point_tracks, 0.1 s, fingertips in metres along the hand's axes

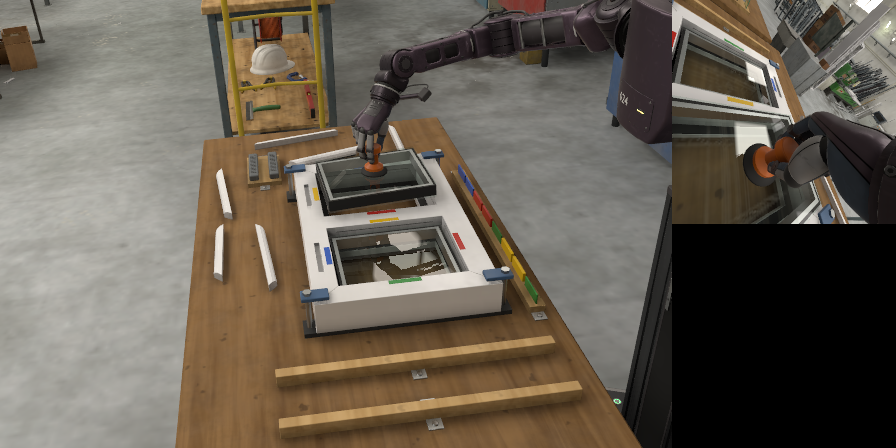R 78 -148 1551, -3 85 52, -61 40 -69, 10, tips 16 27 104, 22 52 106, 5 47 105, -9 36 47, -18 35 43. Base. Camera 1675, -5 -85 -52
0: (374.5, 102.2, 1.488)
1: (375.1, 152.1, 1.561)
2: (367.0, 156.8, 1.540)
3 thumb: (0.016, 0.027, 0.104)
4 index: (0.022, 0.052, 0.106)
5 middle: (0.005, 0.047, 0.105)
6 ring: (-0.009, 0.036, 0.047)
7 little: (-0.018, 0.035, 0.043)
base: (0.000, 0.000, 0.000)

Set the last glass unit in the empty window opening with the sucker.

0: (376.2, 102.3, 1.488)
1: (374.2, 153.0, 1.557)
2: (368.6, 155.9, 1.544)
3 thumb: (0.016, 0.063, 0.084)
4 index: (0.015, 0.027, 0.094)
5 middle: (0.004, 0.030, 0.093)
